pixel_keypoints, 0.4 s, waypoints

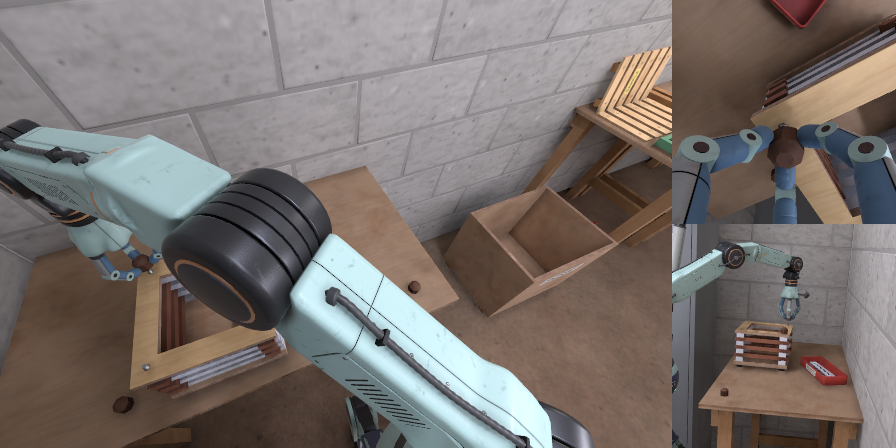R -383 73 536, -1 60 80, 78 50 -37, 24, tips 0 -19 146, 17 11 146, -17 11 146. Base. Head -13 53. Camera 681, 0 -61 -80

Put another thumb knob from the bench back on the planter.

R263500500300549494309561505t500510496i488493495m512493494 B500500500
